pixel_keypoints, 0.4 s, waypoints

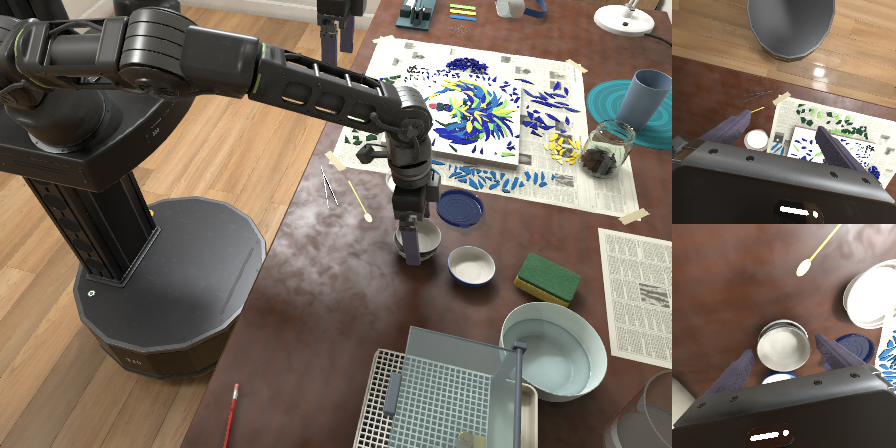R 151 19 892, 19 67 71, 26 -74 62, 104. L 5 -304 911, 0 65 76, 26 -74 62, 110. Camera 1490, 0 -65 -76

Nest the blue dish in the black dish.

R582434470587548468598471471 L502163500510232500492286500
